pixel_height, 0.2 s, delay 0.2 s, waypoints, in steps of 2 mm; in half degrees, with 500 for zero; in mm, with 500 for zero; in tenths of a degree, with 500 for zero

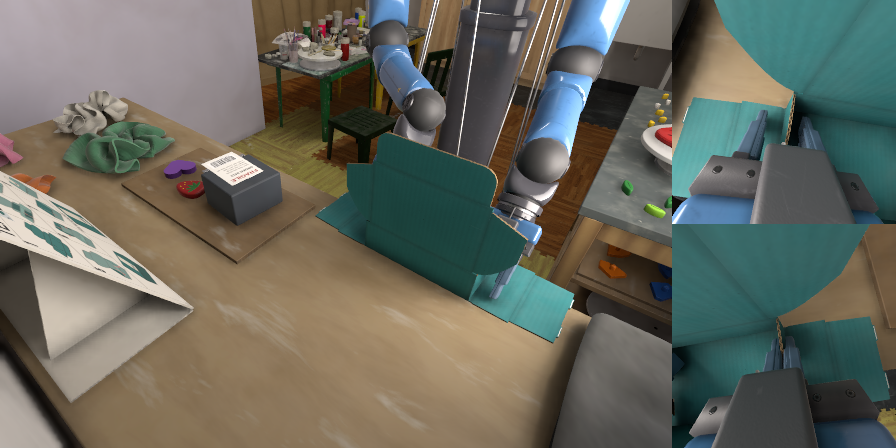R 85 471 570, -35 83 -43, -78 1 63, 6. L 245 485 431, -41 76 -51, -77 0 63, 46. Base. Camera 1286, 1 64 77, 100 -1 0

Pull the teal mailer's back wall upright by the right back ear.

R376224405502500499494 L476286396500500500460 B500500500
